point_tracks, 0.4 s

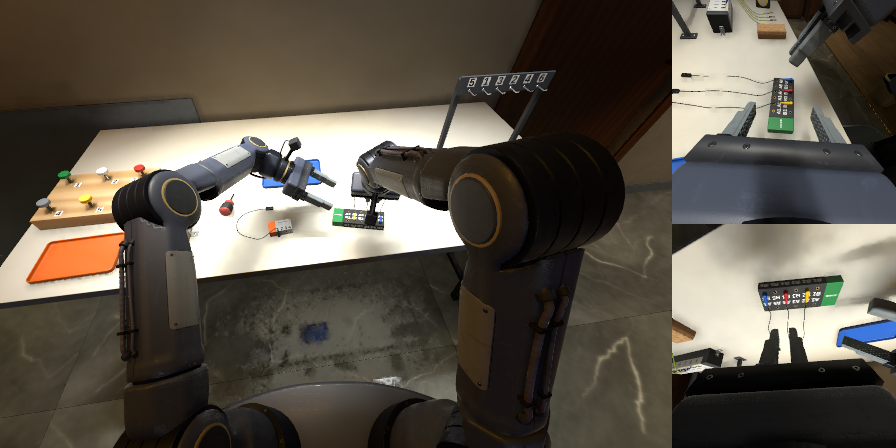R 97 -68 738, 6 18 98, -99 -9 8, 14. L -18 -82 769, 86 40 31, -12 75 -65, 80. Camera 632, 0 -65 -76
0: (375.8, 182.0, 0.620)
1: (378.6, 197.6, 0.737)
2: (365.6, 196.5, 0.739)
10: (288.6, 172.8, 0.732)
11: (326.0, 206.0, 0.737)
12: (330.9, 181.0, 0.802)

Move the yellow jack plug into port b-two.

done
